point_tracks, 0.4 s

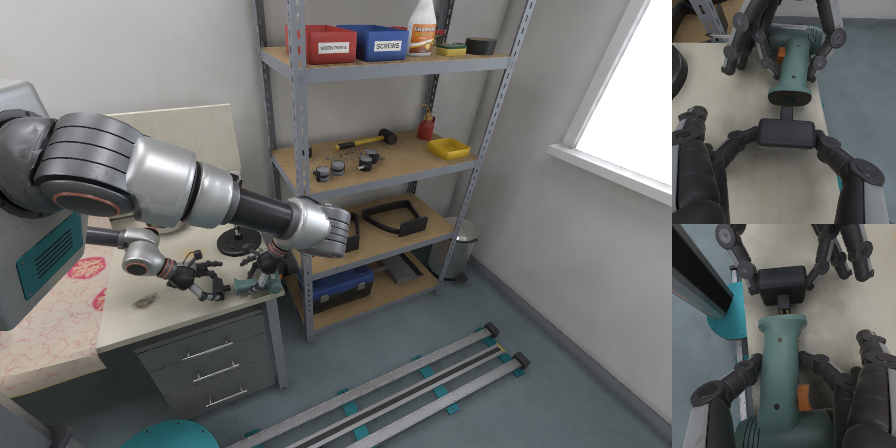R -280 194 1019, -61 73 31, -30 -57 76, 35, tips 0 -31 144, 23 85 142, 0 22 146, -23 85 142. L -383 202 993, 65 45 60, 30 58 -76, 55, tips 0 39 145, 23 -88 140, 0 -33 146, -23 -90 139. Base. Camera 798, 3 -80 -60
0: (269.6, 256.7, 0.982)
1: (250.5, 288.3, 0.999)
2: (249.0, 276.4, 1.040)
3: (0.000, -0.031, 0.144)
4: (0.023, 0.085, 0.142)
5: (0.000, 0.022, 0.146)
6: (-0.023, 0.085, 0.142)
10: (179.2, 272.9, 0.920)
11: (215.3, 295.1, 0.964)
12: (215.1, 278.0, 1.021)
13: (0.000, 0.039, 0.145)
14: (0.023, -0.088, 0.140)
15: (0.000, -0.033, 0.146)
16: (-0.023, -0.090, 0.139)
base: (0.000, 0.000, 0.000)

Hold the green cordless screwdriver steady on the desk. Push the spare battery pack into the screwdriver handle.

0: (270.3, 256.5, 0.982)
1: (250.3, 286.2, 1.003)
2: (249.2, 277.5, 1.033)
3: (0.000, 0.000, 0.133)
4: (0.023, 0.080, 0.144)
5: (0.000, -0.023, 0.120)
6: (-0.023, 0.080, 0.144)
10: (181.1, 273.4, 0.917)
11: (217.3, 293.7, 0.967)
12: (216.8, 279.9, 1.013)
13: (0.000, 0.006, 0.135)
14: (0.023, -0.081, 0.144)
15: (0.000, 0.013, 0.125)
16: (-0.023, -0.089, 0.140)
